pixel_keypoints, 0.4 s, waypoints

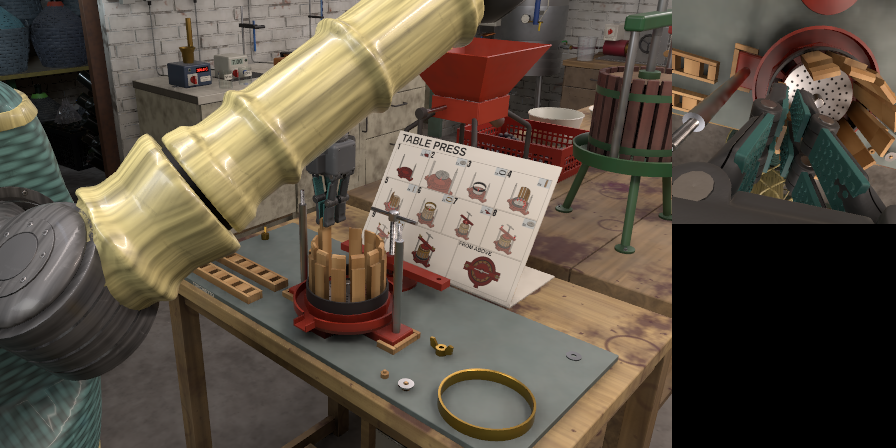R -10 -19 1192, 0 92 39, 71 28 -65, 6. Base. Camera 652, 0 -92 -39

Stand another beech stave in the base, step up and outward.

R492401507488489505496494508 B500500500
